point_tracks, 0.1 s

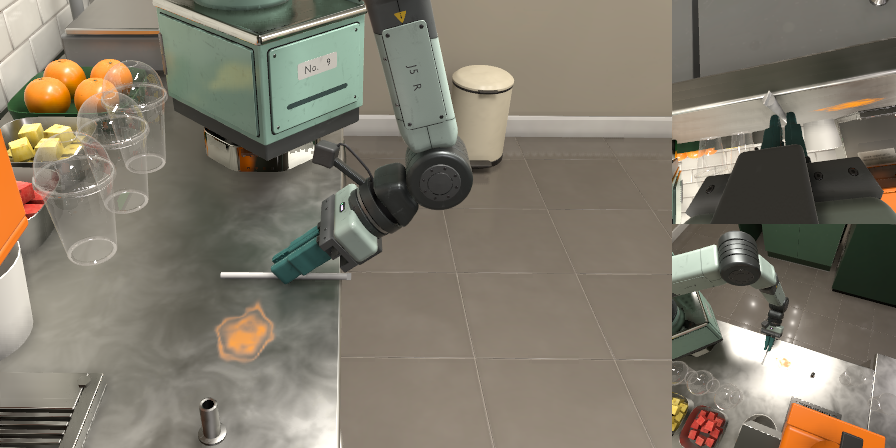R -61 52 847, -78 51 35, -2 55 -83, 9. Camera 534, 0 -83 -56
0: (363.0, 215.1, 0.804)
1: (285.9, 258.2, 0.859)
2: (284.1, 272.5, 0.835)

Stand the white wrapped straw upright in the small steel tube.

0: (363.1, 214.6, 0.805)
1: (285.9, 257.8, 0.859)
2: (284.2, 272.3, 0.834)
